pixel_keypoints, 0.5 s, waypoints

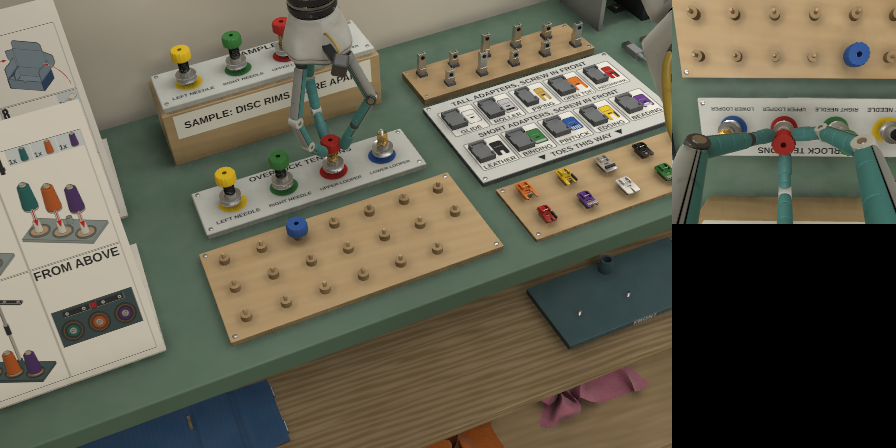R -8 -112 1083, 9 71 70, -98 -4 17, 20, tips 0 -17 199, 15 7 199, -13 9 198. Base. Camera 732, -9 -71 -70

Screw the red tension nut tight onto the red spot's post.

R483265500510376499476375500t500497500i503502500m497502500 B500500500
